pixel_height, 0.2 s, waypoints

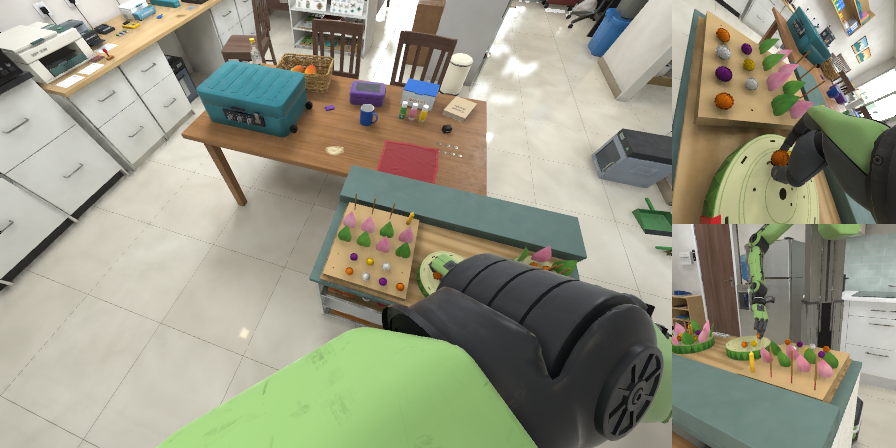R 350 804 298, 19 97 12, -51 0 86, 14, tips 16 26 124, 15 66 125, 7 45 62, -10 43 56. Base. Head -28 58. Camera 896, 0 85 53, 100 0 0

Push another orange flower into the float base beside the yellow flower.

R437274089500503500486t502514497i502487496m500500500r500500500 B500500500
